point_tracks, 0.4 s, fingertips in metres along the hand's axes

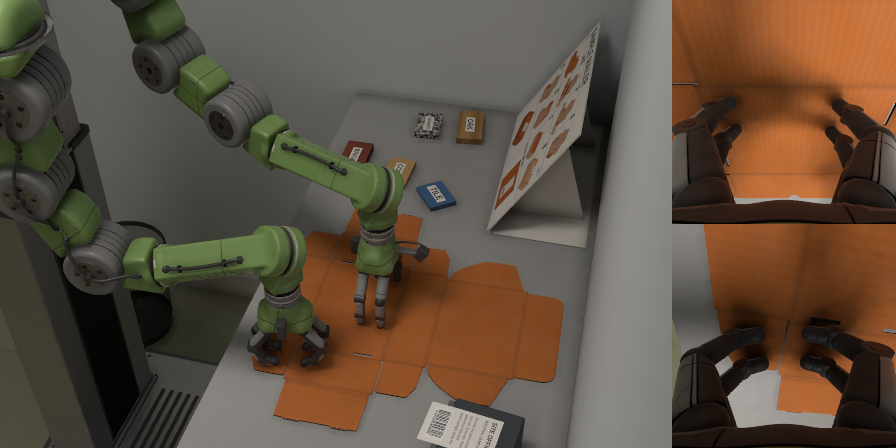R -78 234 1660, 6 76 65, 100 1 -10, 35, tips 18 -25 131, 18 26 131, -18 25 131, -18 -25 131. L 80 133 1746, 5 76 65, -29 63 -72, 106, tips 18 61 146, 18 -61 147, -18 -61 146, -18 61 146. Base. Camera 1253, -4 -76 -65
0: (284.1, 308.6, 1.582)
1: (274.9, 356.3, 1.663)
2: (305.9, 357.1, 1.658)
3 thumb: (0.018, -0.025, 0.131)
4 index: (0.018, 0.026, 0.131)
5 middle: (-0.018, 0.025, 0.131)
6 ring: (-0.018, -0.025, 0.131)
10: (377.1, 246.9, 1.669)
11: (369.5, 319.6, 1.701)
12: (386.8, 272.7, 1.792)
13 thumb: (0.018, 0.061, 0.146)
14 index: (0.018, -0.061, 0.147)
15 middle: (-0.018, -0.061, 0.146)
16 ring: (-0.018, 0.061, 0.146)
base: (0.000, 0.000, 0.000)

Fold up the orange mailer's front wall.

0: (284.9, 310.5, 1.581)
1: (274.6, 358.8, 1.660)
2: (305.8, 358.9, 1.656)
3 thumb: (0.018, -0.024, 0.131)
4 index: (0.018, 0.025, 0.131)
10: (373.3, 254.9, 1.687)
11: (365.6, 326.3, 1.720)
12: (382.7, 279.9, 1.810)
14 index: (0.018, -0.060, 0.147)
15 middle: (-0.018, -0.039, 0.149)
16 ring: (-0.018, 0.044, 0.149)
